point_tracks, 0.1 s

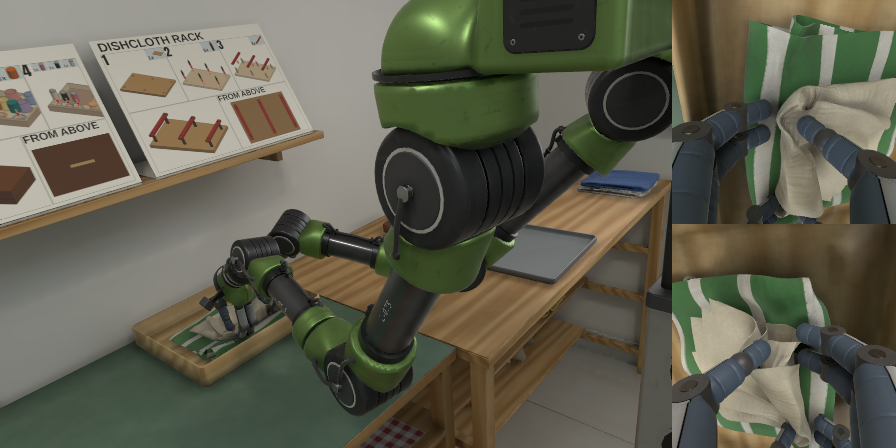R -159 185 1233, -6 86 50, 75 37 -55, 20, tips 0 -20 145, 12 18 147, -12 18 146. L -221 229 1152, -6 87 50, -75 -37 55, 20, tips 0 19 146, 12 -18 147, -12 -18 147. Base. Camera 635, -12 -93 -35
0: (266.9, 259.4, 1.173)
1: (261.4, 298.1, 1.244)
2: (273.3, 305.8, 1.222)
3: (0.000, -0.020, 0.145)
4: (0.012, 0.018, 0.147)
5: (-0.012, 0.018, 0.146)
10: (232.2, 283.4, 1.092)
11: (228.2, 323.4, 1.163)
12: (240.0, 332.2, 1.141)
13: (0.000, 0.019, 0.146)
14: (0.012, -0.018, 0.147)
15: (-0.012, -0.018, 0.147)
base: (0.000, 0.000, 0.000)

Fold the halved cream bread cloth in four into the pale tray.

0: (268.2, 259.2, 1.171)
1: (262.6, 298.0, 1.242)
2: (274.4, 305.7, 1.220)
10: (233.2, 283.0, 1.088)
11: (229.0, 323.2, 1.159)
12: (240.9, 332.0, 1.137)
13: (0.000, 0.019, 0.145)
14: (0.012, -0.019, 0.147)
